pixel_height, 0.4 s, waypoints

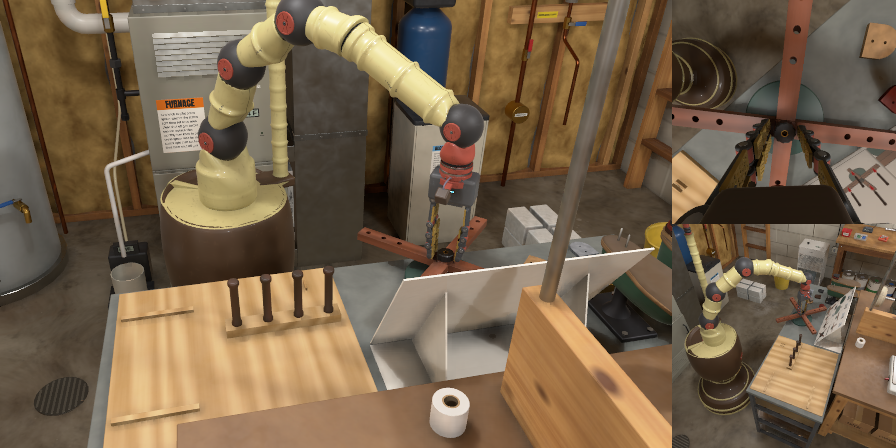R 241 706 1067, 0 100 0, 91 0 -40, 43. Base. Camera 793, 1 52 85, 100 -1 0

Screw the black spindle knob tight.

R445248086500556500485 B500500500
